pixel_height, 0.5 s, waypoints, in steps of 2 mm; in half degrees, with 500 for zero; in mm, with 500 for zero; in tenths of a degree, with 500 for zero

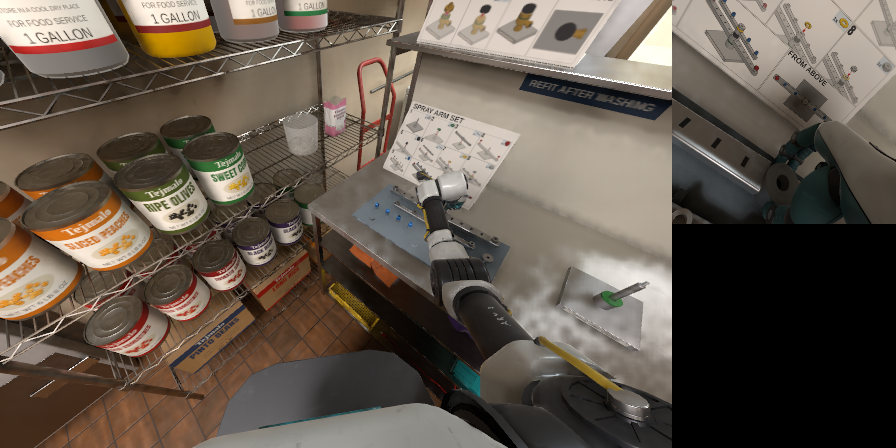R 394 610 591, 0 100 0, 68 0 73, 37, tips 15 19 124, 24 70 125, 6 71 125, -10 40 63, -21 39 57. Base. Camera 1524, 0 76 65, 100 0 0

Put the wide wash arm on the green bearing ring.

R449204480500500500486t501518497i499491498m500492498r500501494l500501496 B500500500
